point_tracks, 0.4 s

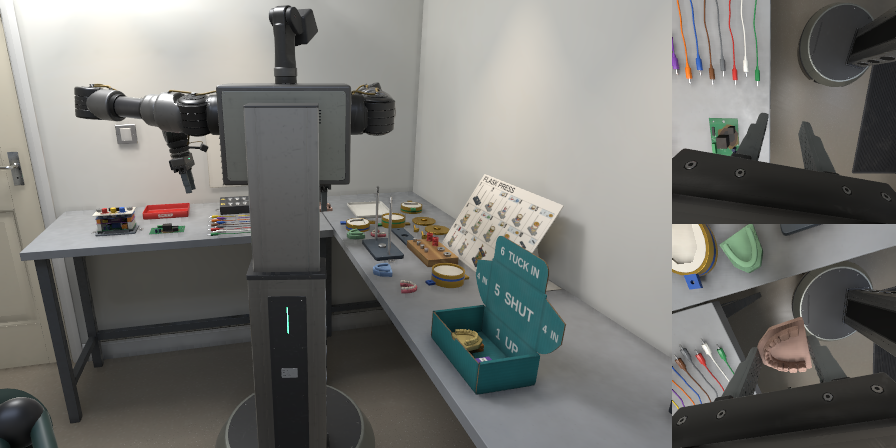R -50 -68 1705, 0 95 32, 20 31 -93, 58. L -530 -130 1683, 17 93 32, 4 32 -95, 40. Base. Camera 624, 0 -95 -32
0: (321.1, 172.6, 1.667)
1: (319.6, 201.7, 1.741)
2: (323.1, 207.6, 1.669)
10: (180.3, 155.0, 1.644)
11: (187.2, 189.3, 1.654)
12: (191.6, 185.3, 1.711)
base: (0.000, 0.000, 0.000)

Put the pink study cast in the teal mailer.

0: (321.1, 172.6, 1.666)
1: (319.6, 201.8, 1.739)
2: (323.0, 207.4, 1.670)
10: (180.3, 155.0, 1.644)
11: (187.2, 189.3, 1.654)
12: (191.5, 185.2, 1.711)
base: (-0.123, 0.000, -0.001)
